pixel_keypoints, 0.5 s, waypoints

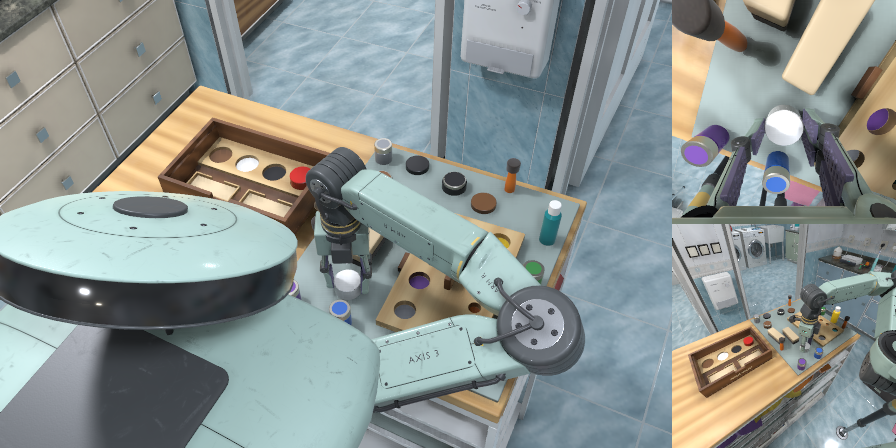R 19 93 1188, 7 65 75, 100 -2 -8, 47. Base. Camera 997, -8 -65 -75

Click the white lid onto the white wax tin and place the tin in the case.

R501480471490552473523551474 B500500500
